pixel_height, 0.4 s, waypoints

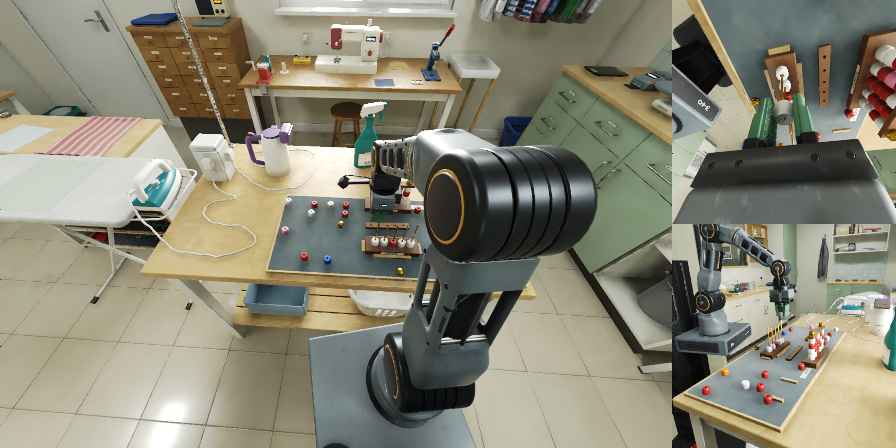R 116 502 447, 0 100 0, 7 0 100, 23. Base. Camera 672, 0 77 63, 100 0 0

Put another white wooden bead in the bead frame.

R380215167500500500477 B500500500
